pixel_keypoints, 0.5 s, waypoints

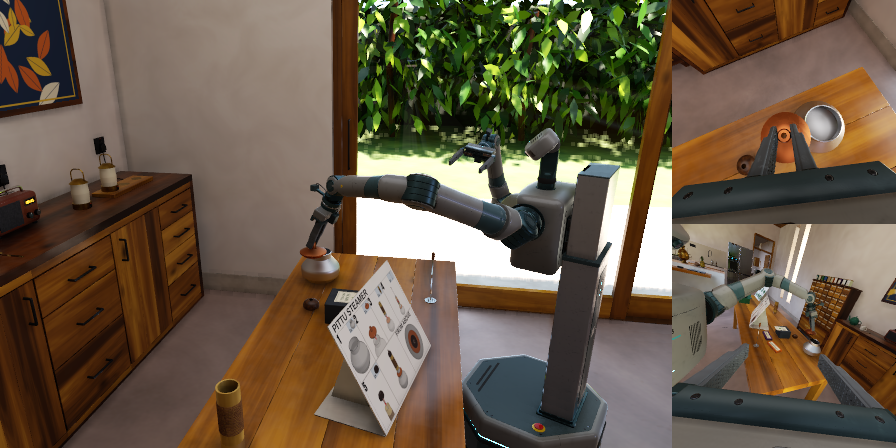R 561 -250 2228, -61 50 -62, -79 -31 53, 128. L -89 71 1905, -38 79 49, 45 -30 84, 23. Base. Camera 890, -1 -94 -34

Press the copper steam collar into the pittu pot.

R640395500644419500612406500 L488485512479521509475523519 B500500500
